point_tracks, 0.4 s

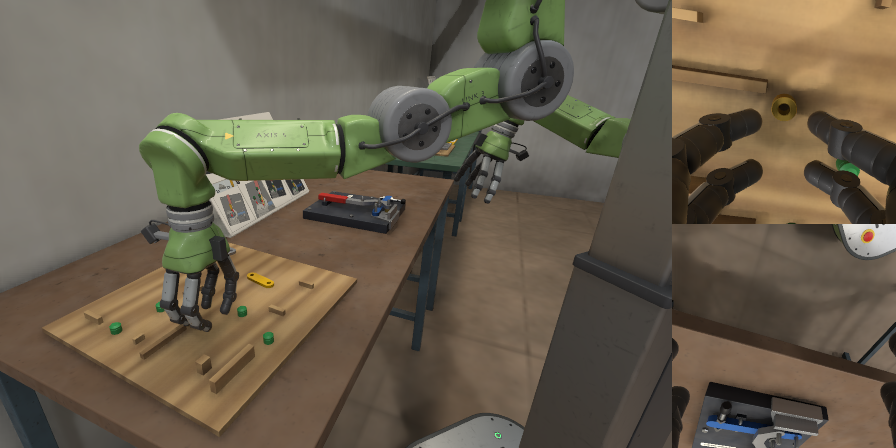R 366 -99 967, -36 86 37, -2 39 -92, 126, tips 18 -74 147, 18 74 147, -18 74 147, -18 -74 147. L -204 138 563, -1 92 39, 35 -36 86, 28, tips 18 22 146, 18 -22 146, -18 -22 146, -18 22 146. Base. Camera 391, 1 -92 -39
0: (494.4, 144.2, 0.922)
1: (462.7, 178.5, 1.034)
2: (480.8, 194.8, 0.899)
3: (0.018, -0.074, 0.147)
4: (0.018, 0.074, 0.147)
5: (-0.018, 0.074, 0.147)
6: (-0.018, -0.074, 0.147)
10: (194.2, 241.8, 0.516)
11: (214.7, 302.5, 0.583)
12: (194.5, 319.9, 0.542)
13: (0.018, 0.022, 0.146)
14: (0.018, -0.022, 0.146)
15: (-0.018, -0.022, 0.146)
16: (-0.018, 0.022, 0.146)
base: (0.000, 0.000, 0.000)

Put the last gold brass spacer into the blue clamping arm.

0: (494.4, 144.2, 0.922)
1: (462.6, 178.5, 1.034)
2: (480.8, 194.8, 0.899)
10: (194.7, 248.8, 0.522)
11: (214.9, 308.1, 0.589)
12: (194.8, 325.8, 0.547)
